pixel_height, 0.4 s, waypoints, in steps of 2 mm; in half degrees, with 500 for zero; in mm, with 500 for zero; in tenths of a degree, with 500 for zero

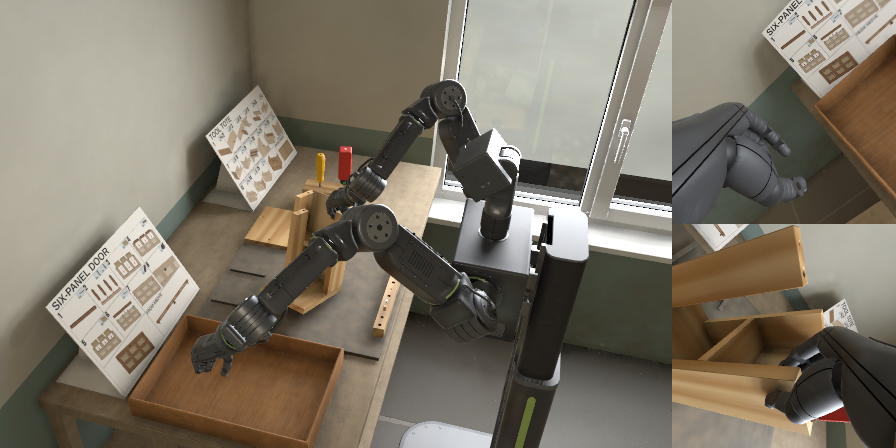R 30 1053 1486, 16 94 30, -86 -2 50, 9, tips 13 28 104, 18 50 105, 4 50 105, -10 50 102, -24 46 92. L -226 1023 919, 0 100 0, 96 0 -29, 14, tips 13 -21 104, 13 -58 105, 5 -37 62, -8 -34 56, -18 -32 50. Base. Camera 2134, 1 58 81, 100 -2 0

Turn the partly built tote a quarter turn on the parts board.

R364207522450500533491t506546466i498472484m501481489r501492496l500501500 L214368556500500500499t500500500i499500500m500500500r500500500l500500500 B500500500
